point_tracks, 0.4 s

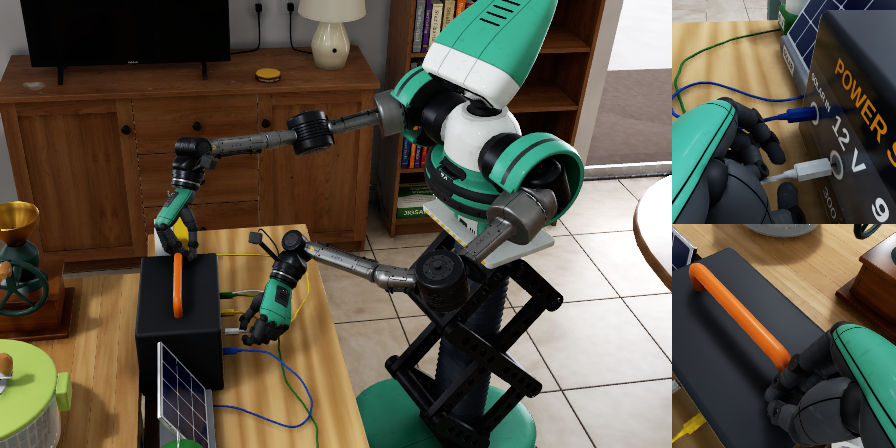R -306 63 1667, 35 90 25, -78 43 -46, 0, tips 14 41 123, 22 51 126, 4 50 125, -12 47 119, -27 53 110. L -194 232 1642, -66 70 26, -24 -53 82, 8, tips 17 -31 107, 18 -63 108, 7 -43 74, -10 -40 66, -21 -39 60. Base. Camera 1980, 4 -84 -54
0: (165.5, 200.8, 1.637)
1: (192.7, 251.1, 1.672)
2: (184.4, 255.3, 1.663)
3: (0.014, 0.041, 0.123)
4: (0.022, 0.051, 0.126)
5: (0.004, 0.050, 0.125)
6: (-0.012, 0.047, 0.119)
7: (-0.027, 0.053, 0.110)
10: (278.2, 296.3, 1.611)
11: (239.8, 331.8, 1.653)
12: (241.7, 340.4, 1.631)
13: (0.017, -0.031, 0.107)
14: (0.018, -0.063, 0.108)
15: (0.007, -0.043, 0.074)
16: (-0.010, -0.040, 0.066)
17: (-0.021, -0.039, 0.060)
base: (0.000, 0.000, 0.000)

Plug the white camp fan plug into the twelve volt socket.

0: (165.7, 203.6, 1.643)
1: (193.2, 253.5, 1.677)
2: (185.0, 257.8, 1.668)
3: (0.015, 0.044, 0.123)
4: (0.021, 0.049, 0.125)
5: (0.004, 0.049, 0.125)
6: (-0.012, 0.051, 0.122)
10: (277.6, 296.5, 1.610)
11: (239.7, 333.1, 1.650)
12: (241.1, 339.5, 1.634)
13: (0.017, -0.036, 0.107)
14: (0.018, -0.057, 0.108)
15: (0.006, -0.043, 0.074)
